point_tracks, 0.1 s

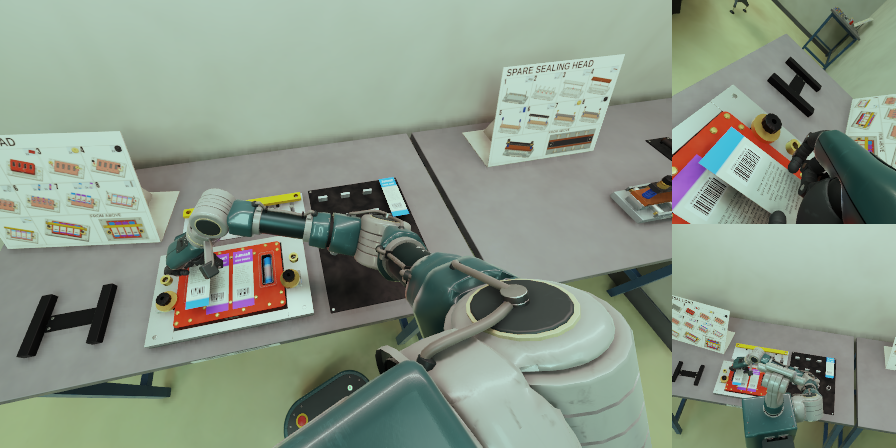R -326 115 640, -1 52 85, -97 19 -13, 26, tips 16 18 107, 16 76 108, 6 44 67, -10 42 59, -22 41 53. Base. Head -30 56. Camera 1541, 0 -56 -83
0: (174.8, 248.6, 0.537)
1: (209.8, 268.5, 0.643)
2: (189.9, 272.6, 0.637)
3: (0.016, 0.018, 0.107)
4: (0.016, 0.076, 0.108)
5: (0.006, 0.044, 0.067)
6: (-0.010, 0.042, 0.059)
7: (-0.022, 0.041, 0.053)
base: (0.000, 0.000, 0.000)
head: (-0.521, 0.979)

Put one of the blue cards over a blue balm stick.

0: (162.4, 258.1, 0.537)
1: (196.3, 277.0, 0.642)
2: (182.5, 279.8, 0.637)
3: (0.016, 0.021, 0.106)
4: (0.016, 0.073, 0.107)
6: (-0.011, 0.042, 0.059)
7: (-0.021, 0.041, 0.053)
head: (-0.518, 0.977)
